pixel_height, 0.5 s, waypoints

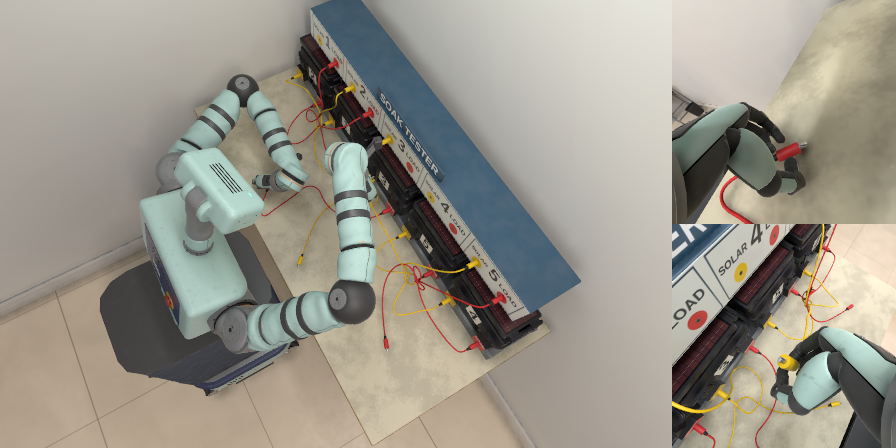R 97 984 517, 3 77 64, 43 57 -70, 0, tips 14 35 90, 16 42 91, 6 38 52. L -187 1257 641, 2 98 19, 100 0 -10, 12, tips 14 -22 90, 14 -57 92, 5 -36 62. Base. Camera 1265, 2 93 38, 100 -2 0

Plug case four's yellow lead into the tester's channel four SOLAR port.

R362178286t504520484i505480482m500500500 L268186001500500500499t499501500i500500500m500500500 B500500500
